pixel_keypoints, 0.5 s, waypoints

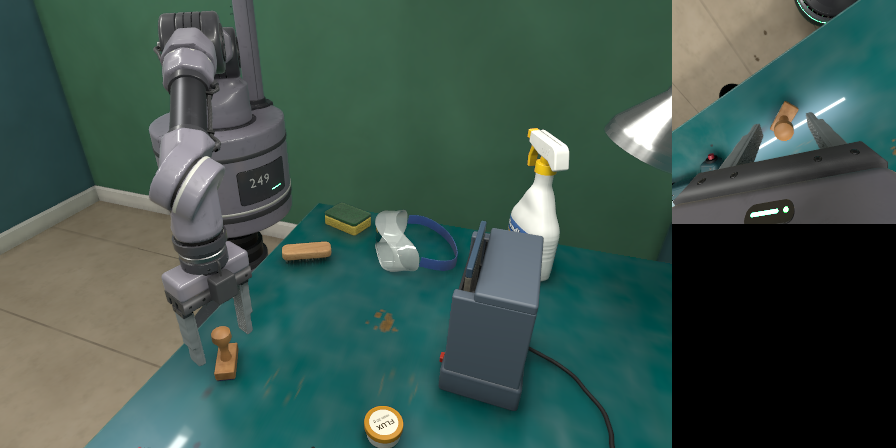R -173 175 698, 3 86 51, 68 -39 62, 75. Camera 556, -4 -86 -51

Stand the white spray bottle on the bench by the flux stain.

R370541473357667474410617476
